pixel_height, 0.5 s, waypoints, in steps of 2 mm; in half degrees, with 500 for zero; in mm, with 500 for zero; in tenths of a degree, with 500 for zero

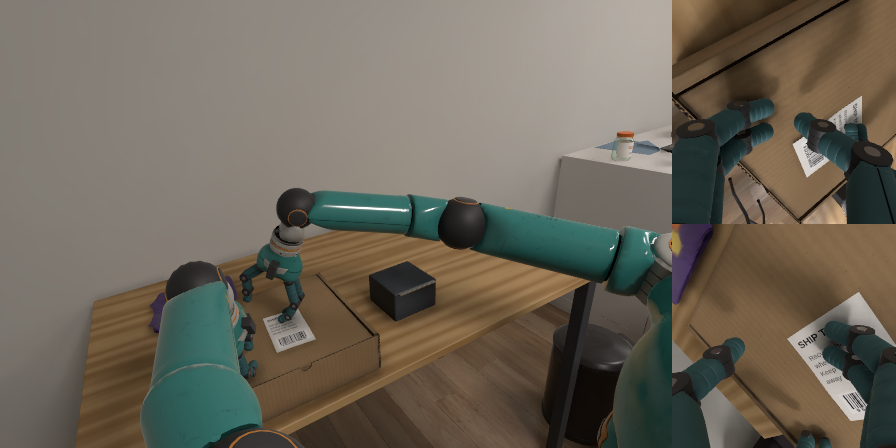R -181 446 656, -39 91 12, 88 41 -25, 66, tips 0 -42 146, 12 41 147, -12 41 147. L -195 453 520, 1 88 48, 1 -48 88, 16, tips 0 17 145, 12 -16 146, -12 -16 147. Base. Camera 1362, -3 39 92, 100 9 0

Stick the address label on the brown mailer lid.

R266307454500500500507t500500500i500509501m500504501 L247358449500500500501t500499500i500500500m500500500 B500500500
